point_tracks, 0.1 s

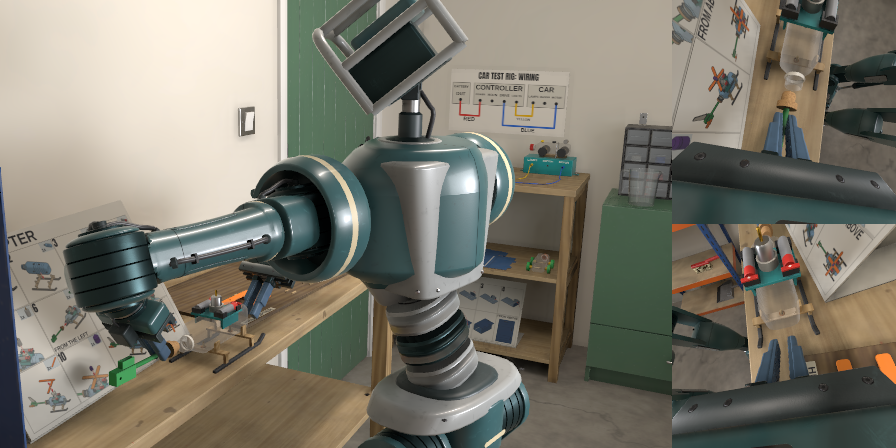R -169 172 1450, -35 82 -45, -88 -13 45, 12. L -295 212 1219, 23 69 69, 90 13 -43, 6. Base. Camera 1423, 2 -97 -24
0: (273.2, 258.5, 1.505)
1: (256.5, 310.9, 1.443)
2: (242.9, 307.9, 1.457)
10: (127.9, 305.8, 1.136)
11: (164.5, 351.4, 1.213)
12: (152.0, 348.2, 1.224)
base: (0.000, 0.000, 0.000)

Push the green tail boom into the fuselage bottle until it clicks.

0: (270.4, 258.1, 1.500)
1: (254.2, 310.9, 1.439)
2: (240.5, 308.0, 1.454)
10: (128.0, 306.8, 1.136)
11: (163.6, 351.7, 1.214)
12: (154.1, 349.4, 1.222)
